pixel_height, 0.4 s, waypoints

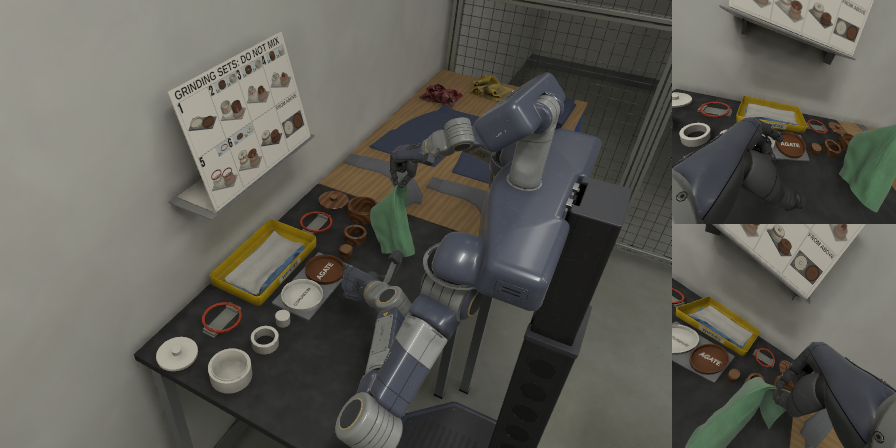R 177 884 1289, -17 98 6, -84 -17 52, 0, tips 15 34 124, 17 49 124, 7 45 62, -10 43 56, -22 42 51. L 80 1002 1043, 24 57 78, 94 6 -33, 58, tips 15 3 124, 15 -96 126, 6 -44 75, -10 -40 66, -21 -39 60. Base. Camera 1170, 0 63 78, 100 -1 0

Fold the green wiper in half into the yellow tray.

R385179296501502503500t501510497i501493498m500499501r499500500l501499501 L359273177504491497499t500500500i500500500m500501500r500501500l500500500 B500500500
